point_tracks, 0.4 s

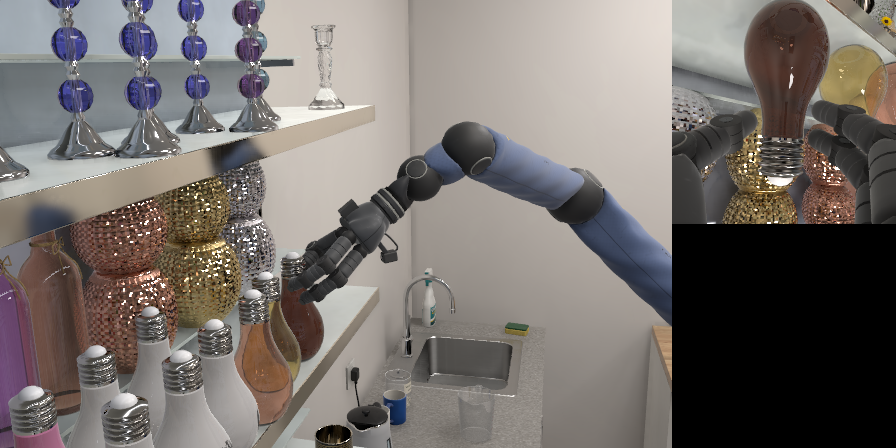R -59 95 1145, -76 65 -5, 24 21 -95, 50, tips 0 -37 176, 15 35 178, -15 35 178. Camera 480, -4 -97 -22
0: (354.3, 232.9, 1.150)
1: (295.8, 274.1, 1.178)
2: (303.8, 286.1, 1.111)
3: (0.000, -0.037, 0.176)
4: (0.015, 0.035, 0.178)
5: (-0.015, 0.035, 0.178)

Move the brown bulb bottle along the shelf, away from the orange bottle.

0: (354.5, 232.7, 1.151)
1: (296.7, 274.9, 1.172)
2: (303.3, 284.8, 1.118)
3: (0.000, -0.031, 0.176)
4: (0.015, 0.028, 0.178)
5: (-0.015, 0.028, 0.178)
